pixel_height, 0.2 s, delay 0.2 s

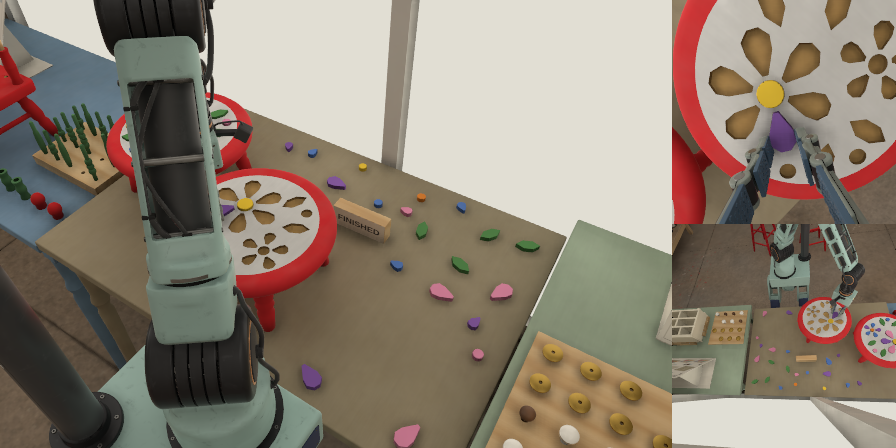R -240 735 744, 0 100 0, 36 0 -93, 30. Base. Camera 917, -1 73 69, 100 1 0

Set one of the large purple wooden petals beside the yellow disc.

R212205181500500500515 B500500500
